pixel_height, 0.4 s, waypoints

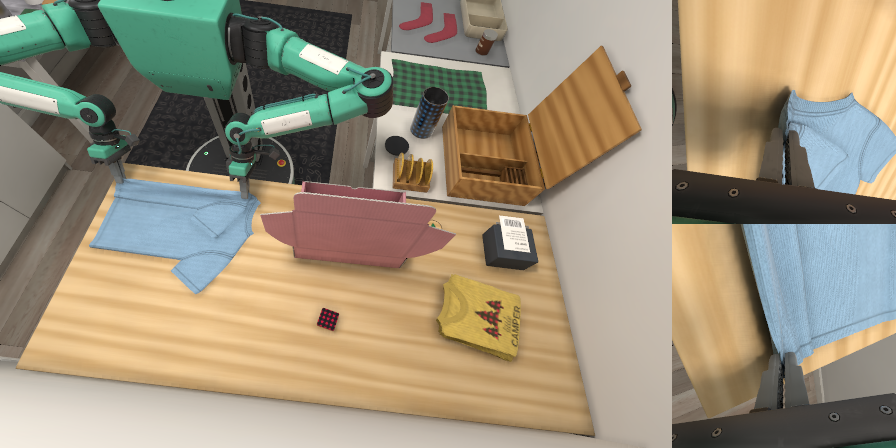R -612 849 572, -4 90 -43, -9 -43 -90, 4. L -225 849 533, -5 90 -43, -10 -43 -90, 4. Base. Camera 888, 6 89 46, 100 -7 0

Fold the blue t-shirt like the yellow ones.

R124175028500500500497 L246190028502500500497 B500500500
